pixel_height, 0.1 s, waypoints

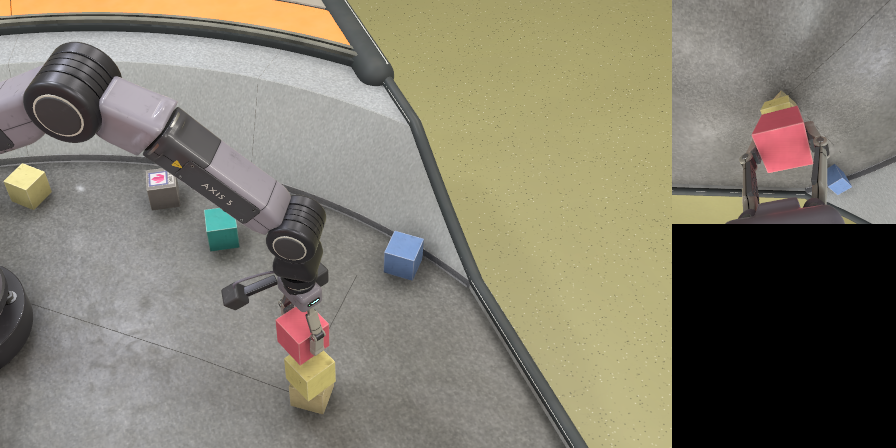R -58 950 679, -1 100 1, -63 -1 77, 49. Camera 1113, -1 74 67, 100 1 0

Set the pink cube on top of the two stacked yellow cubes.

R306334157500500500491
